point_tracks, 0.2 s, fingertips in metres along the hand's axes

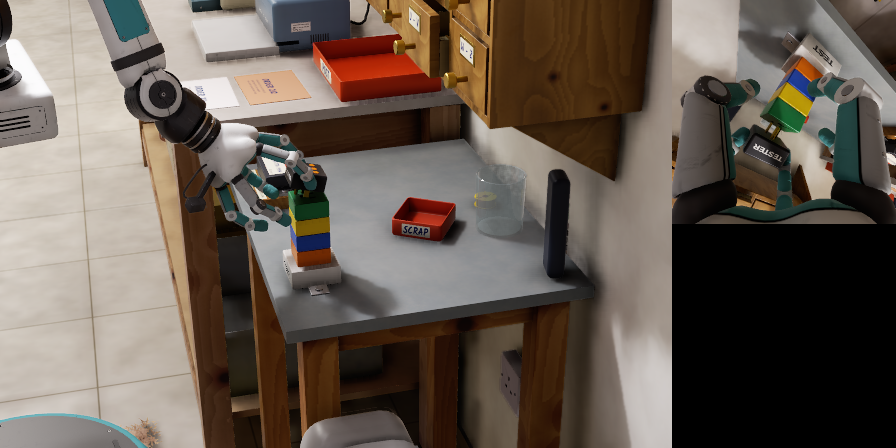R -78 -43 1699, 72 56 41, 0 -60 80, 95, tips 0 -56 147, 53 -17 147, 33 46 147, -31 44 147, -52 -18 147. Base. Camera 872, -3 -89 -45
0: (223.1, 148.8, 1.649)
1: (281.9, 217.4, 1.653)
2: (284.7, 173.6, 1.745)
3 thumb: (0.000, -0.056, 0.147)
4 index: (0.053, -0.017, 0.147)
5 middle: (0.033, 0.046, 0.147)
6 ring: (-0.031, 0.044, 0.147)
7 little: (-0.052, -0.018, 0.147)
base: (0.000, 0.000, 0.000)

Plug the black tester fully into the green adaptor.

0: (223.6, 151.7, 1.651)
1: (281.8, 220.7, 1.655)
2: (284.7, 176.9, 1.747)
3 thumb: (0.000, -0.057, 0.146)
6 ring: (-0.035, 0.041, 0.147)
7 little: (-0.051, -0.013, 0.146)
